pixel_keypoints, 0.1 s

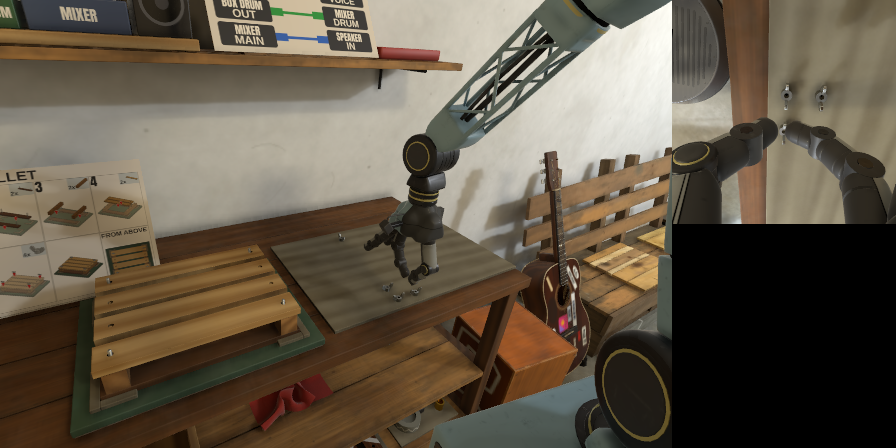R 166 110 830, -6 89 45, -50 -42 76, 6, tips 0 -18 174, 30 122 160, 0 11 176, -30 122 159. Base. Camera 546, 6 -89 -45

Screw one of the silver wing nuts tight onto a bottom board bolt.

R589503522585577515575565525t500496501i500503498m500508502r500501498 B500500500
